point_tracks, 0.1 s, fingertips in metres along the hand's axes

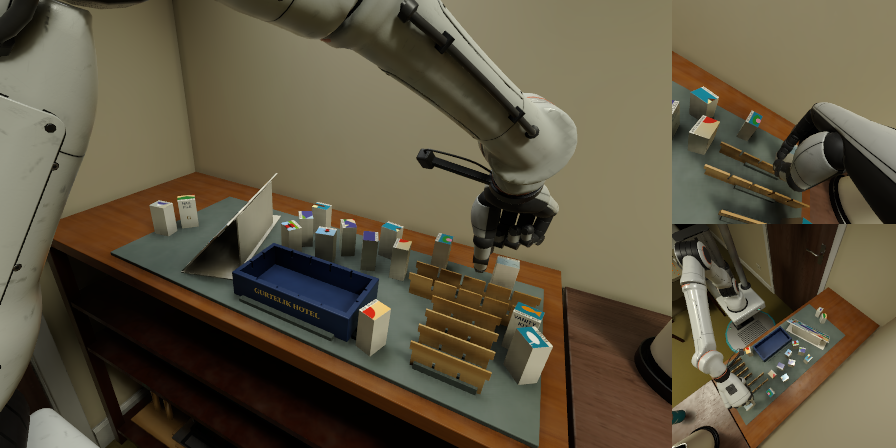R 261 63 643, -2 86 51, 57 -41 71, 0, tips 22 54 174, 24 76 175, 9 62 102, -14 57 91, -30 56 82. Base. Camera 436, 5 -89 -46
0: (499.8, 198.1, 0.581)
1: (480.8, 261.3, 0.636)
2: (483.9, 255.9, 0.650)
3 thumb: (0.022, 0.054, 0.174)
4 index: (0.024, 0.076, 0.175)
5 middle: (0.009, 0.062, 0.102)
6 ring: (-0.014, 0.057, 0.091)
7 little: (-0.030, 0.056, 0.082)
base: (0.000, 0.000, 0.000)

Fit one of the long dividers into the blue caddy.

0: (499.4, 199.6, 0.583)
1: (481.2, 262.5, 0.637)
2: (484.3, 257.0, 0.652)
3 thumb: (0.022, 0.054, 0.175)
4 index: (0.023, 0.077, 0.176)
6 ring: (-0.014, 0.058, 0.091)
